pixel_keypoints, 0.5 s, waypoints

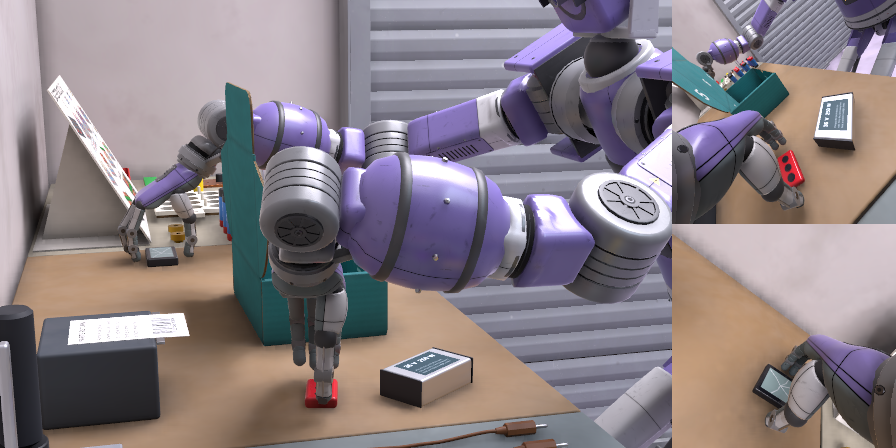R -274 42 1546, 1 98 21, -97 6 -23, 66, tips 15 6 124, 21 87 126, 4 87 125, -13 88 122. L -11 148 979, 1 98 21, -1 21 -98, 73, tips 15 -3 125, 21 -90 125, 4 -90 125, -13 -91 121. Base. Camera 1197, -1 -98 -21

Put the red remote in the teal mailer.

R323425500356535500298541500t500500500i500500500m500500500r500500500 L486563502487762502489712502t500500500i500500500m500500500r500500500 B500500500
